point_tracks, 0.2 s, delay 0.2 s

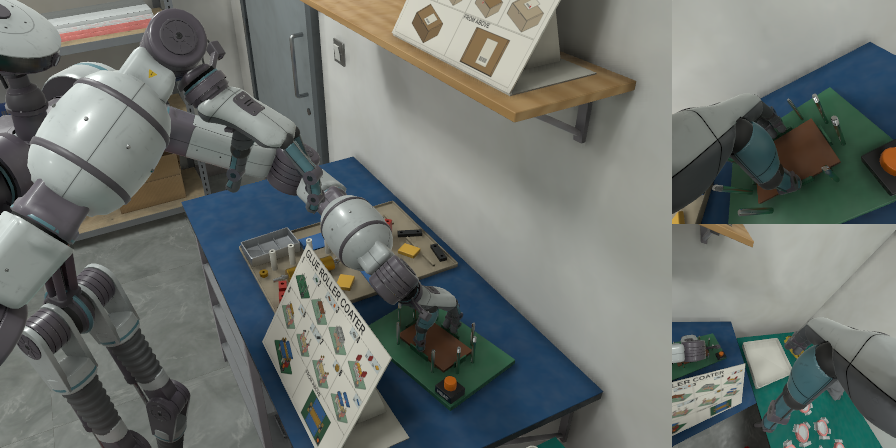R -97 -54 939, 6 83 56, 92 17 -34, 119, tips 21 -14 152, 30 130 154, 6 130 155. L 246 270 1486, 7 83 56, -80 38 -47, 83, tips 21 -6 154, 30 -110 155, 6 -109 155. Base. Camera 1118, -6 -83 -56
0: (262.5, 116.3, 0.872)
1: (233.2, 181.7, 0.963)
2: (313.4, 194.9, 0.915)
3: (0.021, -0.014, 0.152)
4: (0.030, 0.130, 0.154)
5: (0.006, 0.130, 0.155)
10: (437.0, 296.2, 1.419)
11: (420.2, 343.6, 1.462)
12: (450.7, 324.0, 1.510)
13: (0.021, -0.006, 0.154)
14: (0.030, -0.110, 0.155)
15: (0.006, -0.109, 0.155)
base: (0.000, 0.000, 0.000)

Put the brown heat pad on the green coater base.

0: (262.6, 116.2, 0.872)
1: (233.3, 181.6, 0.963)
2: (313.5, 194.9, 0.915)
10: (437.2, 290.6, 1.410)
11: (420.1, 338.6, 1.452)
12: (451.2, 318.8, 1.501)
13: (0.021, -0.005, 0.154)
15: (0.006, -0.111, 0.155)
